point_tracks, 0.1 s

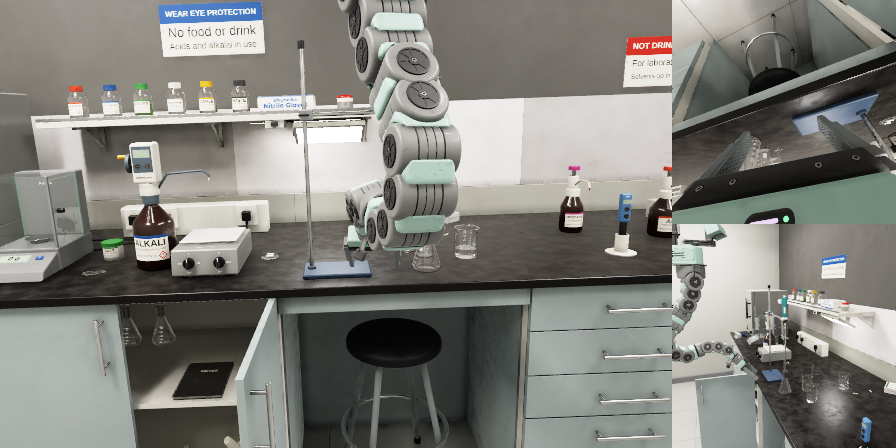R 103 100 1329, 13 54 83, -99 0 16, 110. Base. Camera 1319, -4 -98 -22
0: (370.2, 237.3, 1.230)
1: (398.1, 260.8, 1.319)
2: (349.5, 260.1, 1.340)
base: (0.000, 0.000, 0.000)

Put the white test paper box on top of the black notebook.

0: (370.1, 237.2, 1.230)
1: (398.0, 260.8, 1.319)
2: (349.3, 260.1, 1.340)
base: (0.004, -0.065, -0.002)
